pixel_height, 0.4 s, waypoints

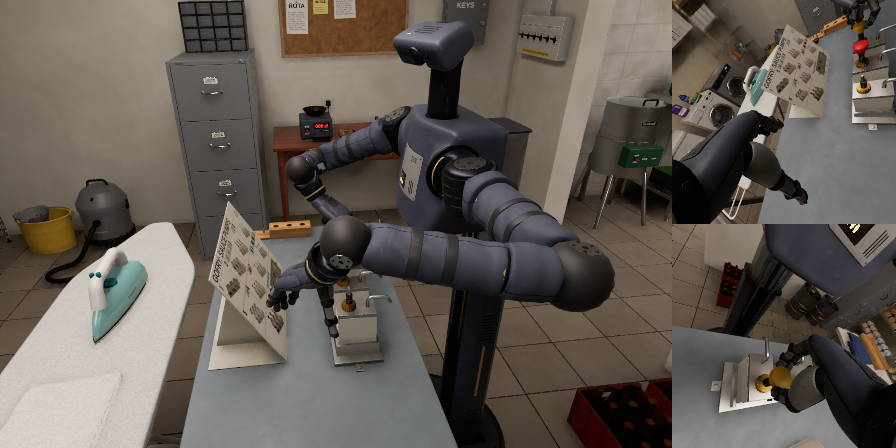R -6 599 1068, -1 100 -1, 92 0 -39, 28, tips 15 25 124, 24 67 125, 8 69 125, -10 43 56, -22 42 51. L -55 494 610, 0 100 0, 70 0 -71, 96, tips 15 12 123, 21 -106 124, 4 -106 125, -13 -107 122, -28 -104 102. Base. Camera 807, -1 46 89, 100 2 0

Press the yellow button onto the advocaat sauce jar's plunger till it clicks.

R337238207500500500507t500495500i500504500m500504500r500500500l501499501 L309314312 B500500500
